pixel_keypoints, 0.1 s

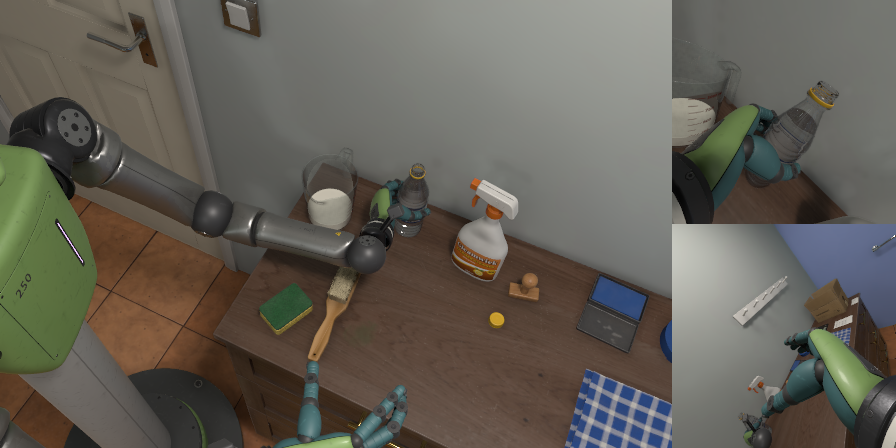R 24 202 823, 35 -70 62, 93 22 -28, 96, tips 15 -12 123, 21 106 124, 4 106 125, -13 107 122, -28 104 102. L 171 -53 1386, 80 -12 59, 46 75 -47, 54, tips 15 -11 124, 21 -79 125, 4 -82 125, -12 -85 122, -28 -81 109. Camera 2049, 1 -55 -84

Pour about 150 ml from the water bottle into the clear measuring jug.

L536470500585476503571448497t501476496i500511498m500507498r500503500l500503500
